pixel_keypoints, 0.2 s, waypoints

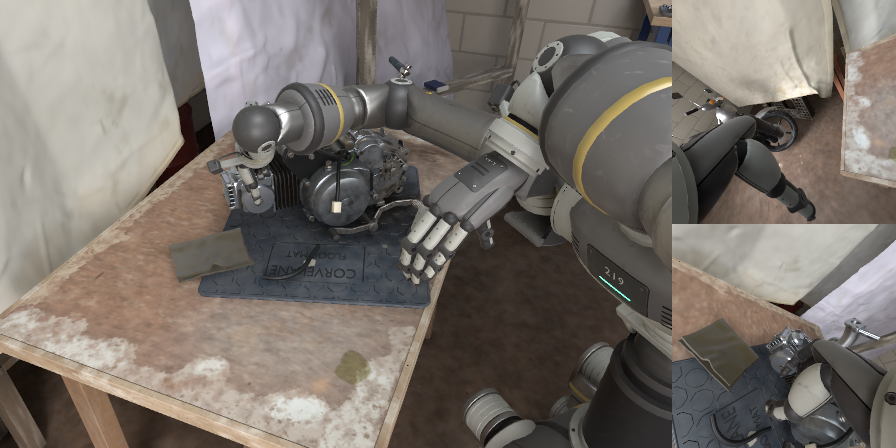R -158 -58 1006, 11 78 62, -42 -53 74, 22, tips 13 15 104, 13 63 105, 6 36 63, -8 34 56, -18 33 50. L 116 29 552, 0 81 59, 92 -24 33, 81, tips 13 10 103, 18 -89 104, 3 -90 105, -11 -90 102, -24 -88 86. Camera 739, 0 -81 -59

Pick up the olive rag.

R385394511397484510395468507t500500500i500500500m500500499r500500500l499500499 L627386500
